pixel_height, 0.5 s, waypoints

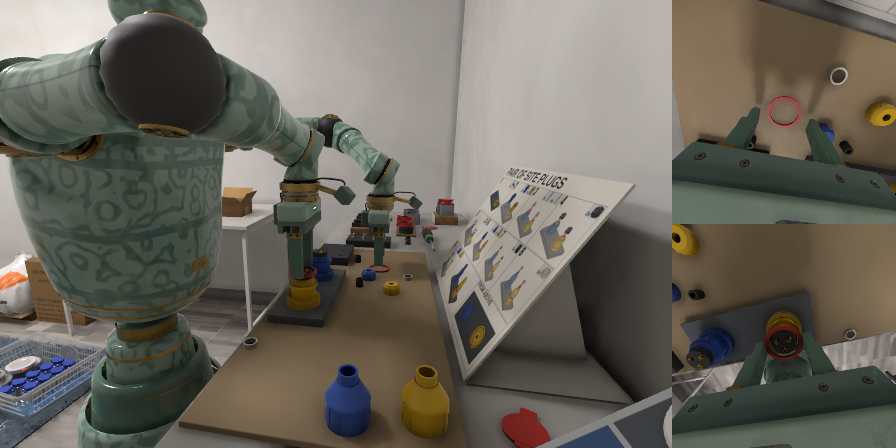R -62 205 569, 0 100 0, -19 0 -98, 51. L 107 260 787, 0 100 0, -19 0 -98, 65. Camera 303, 0 22 98, 100 1 0

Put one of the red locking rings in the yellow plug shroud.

R302274079500500500490 L378263023
